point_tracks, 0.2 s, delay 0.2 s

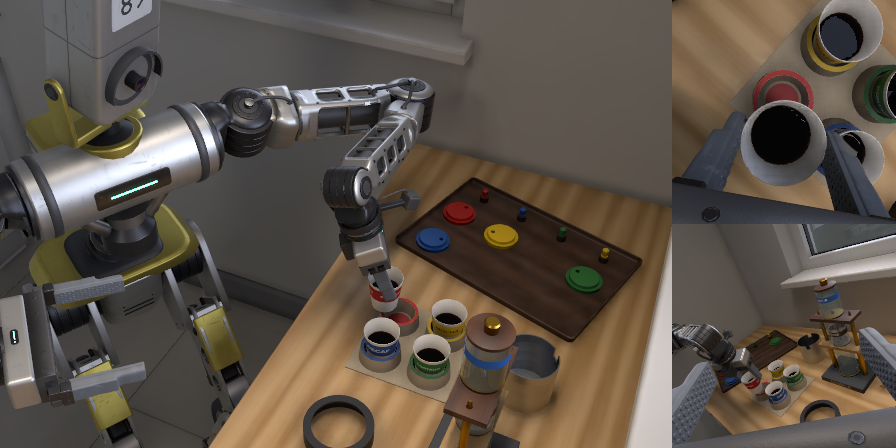R -231 111 849, 93 -19 32, 35 71 -61, 110. L 83 91 1303, 32 70 63, 8 65 -76, 58. Base. Camera 1025, 0 -76 -65
0: (3.7, 352.6, 0.810)
1: (110.9, 280.7, 0.888)
2: (133.6, 375.7, 0.809)
10: (363.6, 227.3, 1.227)
11: (388.2, 294.6, 1.274)
12: (382.3, 261.9, 1.333)
base: (0.000, 0.000, 0.000)

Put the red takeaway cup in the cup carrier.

0: (3.8, 352.5, 0.810)
1: (110.9, 280.7, 0.888)
2: (133.6, 375.6, 0.809)
10: (376.2, 231.2, 1.234)
11: (400.2, 297.4, 1.281)
12: (394.0, 265.8, 1.339)
